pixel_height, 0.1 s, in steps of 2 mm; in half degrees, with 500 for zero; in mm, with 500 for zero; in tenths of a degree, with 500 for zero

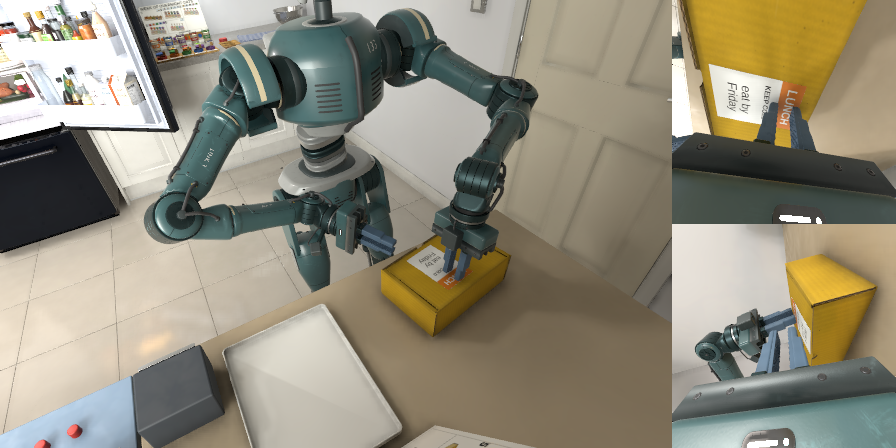R 67 535 572, 83 13 -54, -11 99 8, 13. L 192 561 517, -9 99 -9, 60 -1 -80, 18. Base. Camera 1513, -5 63 77, 100 8 0

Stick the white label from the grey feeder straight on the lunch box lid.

R388245490 L447261481500500500500 B500500500
